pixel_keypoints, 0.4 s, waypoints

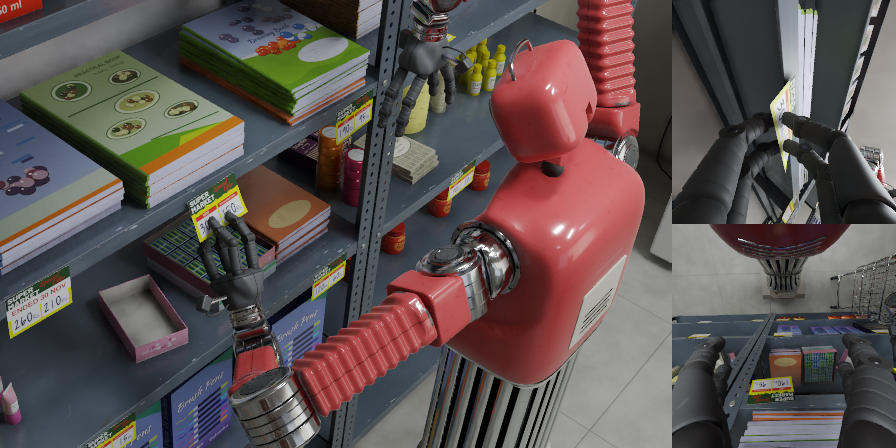R 142 -202 1713, -8 76 64, -65 45 -62, 126, tips 18 -74 147, 18 74 147, -18 74 147, -18 -74 147. L -195 -3 1640, -28 -96 -2, 69 -19 -70, 0, tips 18 3 144, 18 -6 146, -18 -4 146, -18 5 145. Camera 2294, 8 -76 -64

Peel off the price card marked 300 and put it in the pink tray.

R589238500603304500554351500r500500500 L417604486397501493390506493t500473480i500544461m500542462r500457464
